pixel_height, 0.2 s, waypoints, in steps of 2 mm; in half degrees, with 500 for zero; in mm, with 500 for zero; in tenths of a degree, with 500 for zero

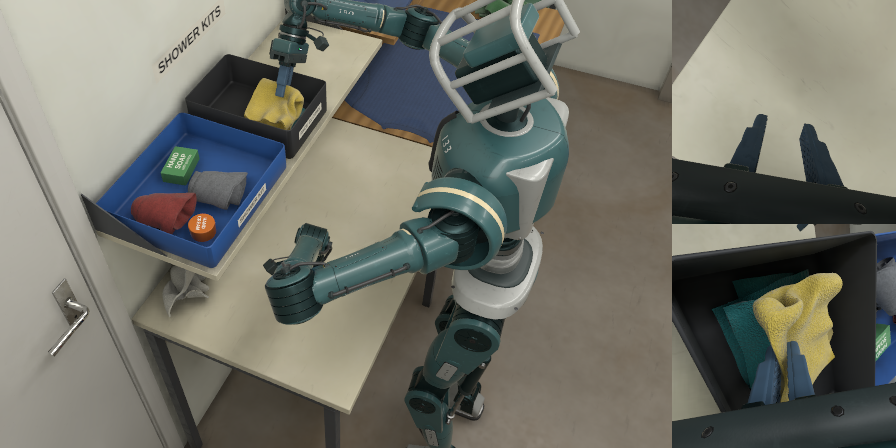R -138 1060 1337, -22 83 -51, -33 -56 -76, 9. L -96 1355 947, -17 99 -2, -6 1 100, 36. Base. Camera 2255, -1 76 65, 100 1 0

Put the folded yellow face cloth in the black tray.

R280092597499500500531 L299296449 B500500500
